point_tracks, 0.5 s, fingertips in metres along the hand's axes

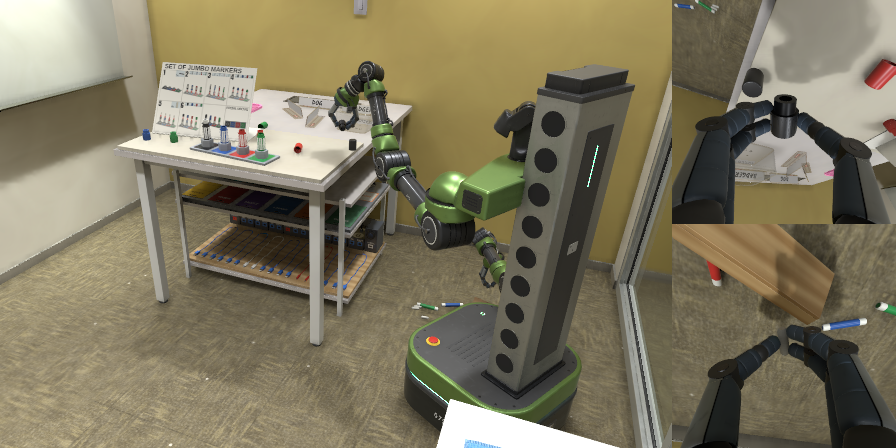R 679 263 2342, -2 89 45, -100 -3 1, 6, tips 0 -12 146, 12 11 147, -12 11 147. L 25 -380 2016, -13 69 72, -99 -7 -11, 25, tips 0 21 145, 12 -20 146, -12 -20 146. Base. Camera 1437, 2 -89 -45
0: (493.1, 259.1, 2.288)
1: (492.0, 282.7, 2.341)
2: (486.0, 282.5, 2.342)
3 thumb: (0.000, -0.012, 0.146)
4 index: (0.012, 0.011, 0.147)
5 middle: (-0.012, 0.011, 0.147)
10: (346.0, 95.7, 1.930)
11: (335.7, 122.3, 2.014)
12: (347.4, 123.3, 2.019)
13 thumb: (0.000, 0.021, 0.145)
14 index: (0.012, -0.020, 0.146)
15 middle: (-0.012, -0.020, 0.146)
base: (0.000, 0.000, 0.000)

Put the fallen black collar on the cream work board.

0: (493.0, 259.1, 2.288)
1: (491.2, 282.7, 2.341)
2: (486.7, 282.6, 2.341)
3 thumb: (0.000, -0.007, 0.144)
4 index: (0.012, 0.006, 0.145)
5 middle: (-0.012, 0.006, 0.145)
10: (312.4, 106.1, 1.890)
11: (307.2, 137.4, 1.953)
12: (315.3, 137.8, 1.954)
13 thumb: (0.000, 0.011, 0.142)
14 index: (0.012, -0.012, 0.144)
15 middle: (-0.012, -0.011, 0.144)
